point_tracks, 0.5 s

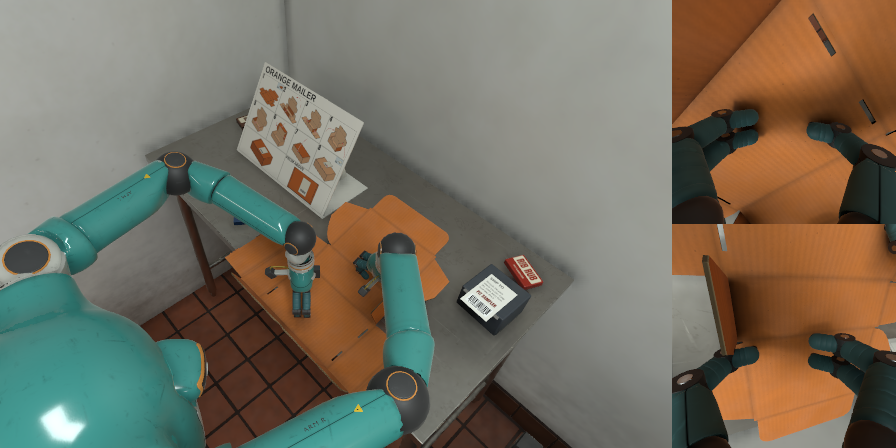R 102 141 1094, -6 38 92, -74 -64 22, 48, tips 0 -34 130, 12 32 131, -12 32 130. L -80 188 1133, -1 68 74, 1 -74 68, 47, tips 0 31 130, 12 -33 131, -12 -34 131. Base. Camera 972, 2 -67 -74
0: (385.9, 267.3, 0.984)
1: (388.5, 291.5, 1.087)
2: (366.9, 272.4, 1.102)
3: (0.000, -0.034, 0.130)
4: (0.012, 0.032, 0.131)
5: (-0.012, 0.032, 0.130)
10: (300.7, 269.7, 1.044)
11: (303.5, 287.3, 1.155)
12: (302.1, 310.4, 1.110)
13: (0.000, 0.031, 0.130)
14: (0.012, -0.033, 0.131)
15: (-0.012, -0.034, 0.131)
base: (0.000, 0.000, 0.000)

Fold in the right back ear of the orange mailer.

0: (365.7, 275.9, 0.949)
1: (368.9, 301.5, 1.050)
2: (347.3, 281.3, 1.066)
3: (0.000, -0.033, 0.130)
5: (-0.012, 0.033, 0.130)
10: (300.8, 272.6, 1.053)
11: (303.3, 288.4, 1.167)
12: (301.9, 313.6, 1.118)
13: (0.000, 0.034, 0.132)
14: (0.012, -0.034, 0.134)
15: (-0.012, -0.038, 0.134)
